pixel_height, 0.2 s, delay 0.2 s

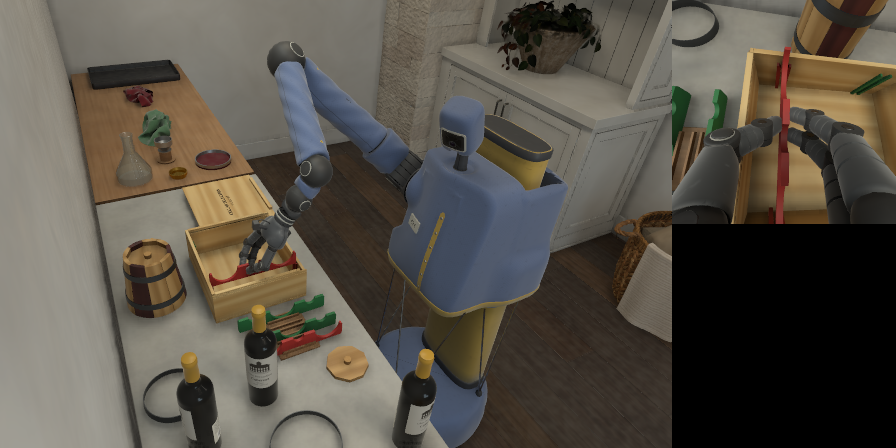R -211 969 1114, -54 82 -18, -43 -9 90, 2, tips 0 -12 176, 15 13 177, -15 12 177. Base. Camera 1101, 3 59 81, 100 -5 0

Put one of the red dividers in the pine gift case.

R249271105490492495498t500528484i500477489m500478490 B500500500
